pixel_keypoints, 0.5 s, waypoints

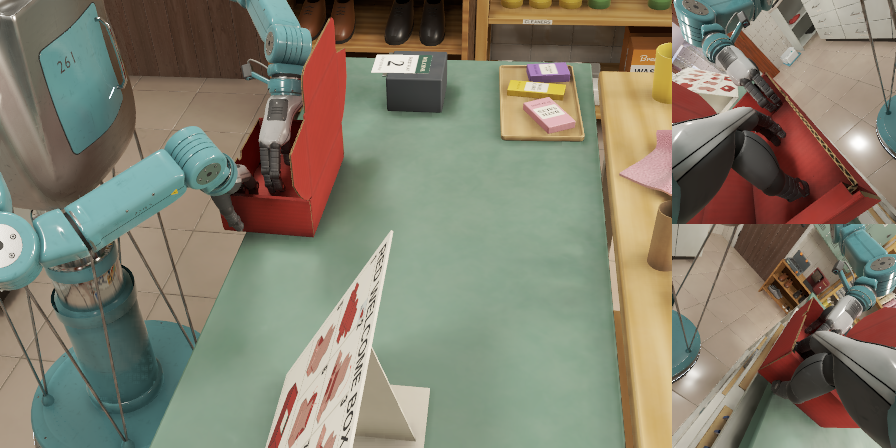R -159 -4 1331, 15 79 60, 24 -62 75, 24, tips 15 40 123, 21 79 125, 4 80 124. L -97 -93 1445, 12 78 61, 21 -62 75, 71, tips 15 -5 125, 20 -94 125, 4 -88 125. Base. Camera 1690, -7 -78 -62

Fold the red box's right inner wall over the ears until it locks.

R387409497402503507406491493t504534482i500473495m501486497 L435346508452407510439453509t500500501i500504501m500497501 B500500500
